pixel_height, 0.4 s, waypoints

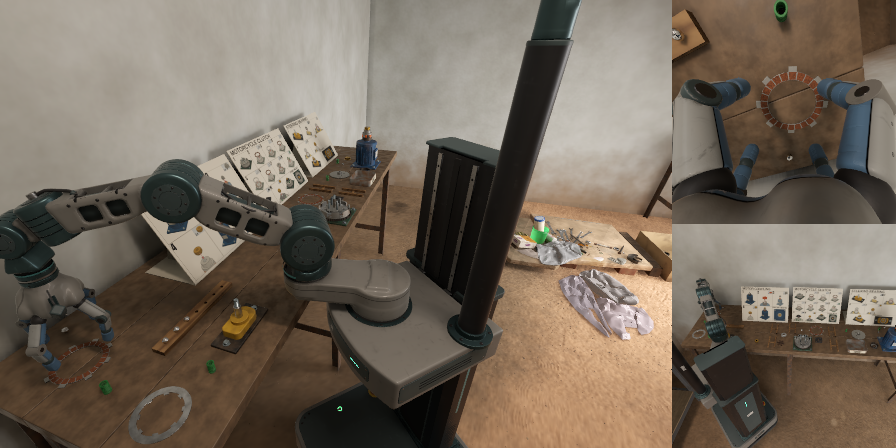R -571 546 487, 1 100 0, -100 1 -6, 115, tips 0 -67 157, 67 0 157, 0 67 157, -67 0 157. Base. Camera 617, 0 49 87, 100 1 0

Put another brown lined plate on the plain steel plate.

R067341066499499501499t500500500i500500500m500500500r500500500 B500500500
